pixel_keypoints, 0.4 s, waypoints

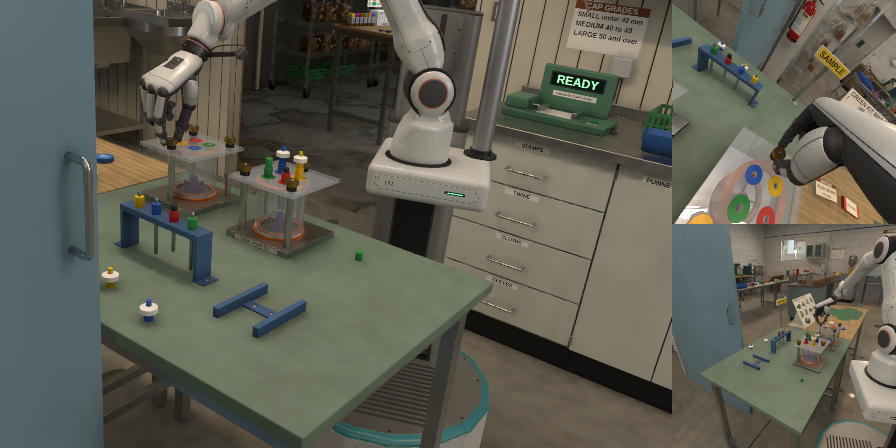R -384 -206 1573, -13 92 38, -60 24 -77, 9, tips 18 45 177, 24 89 178, 10 64 99, -14 59 88, -31 58 80. Base. Camera 611, 11 -92 -37

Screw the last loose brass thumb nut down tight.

R338291500343366501330369498t502495500i499505500m500500499r500500500l500500499 B500500500
